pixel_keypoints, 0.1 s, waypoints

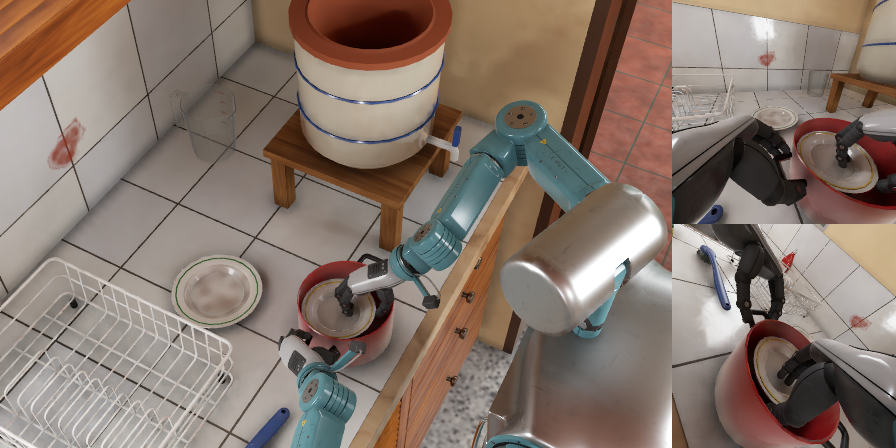R 53 161 1595, -6 64 77, -99 -11 1, 39, tips 15 20 124, 21 74 126, 4 74 125. L -31 217 1519, 35 0 94, 87 37 -32, 46, tips 16 -17 124, 21 -76 125, 3 -78 125. Camera 2270, -1 -65 -76

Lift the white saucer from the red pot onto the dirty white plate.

R534571500543629500515625500t500501500i500498500m500499500 L455695500495690502470672499t501487498i499508499m501505499
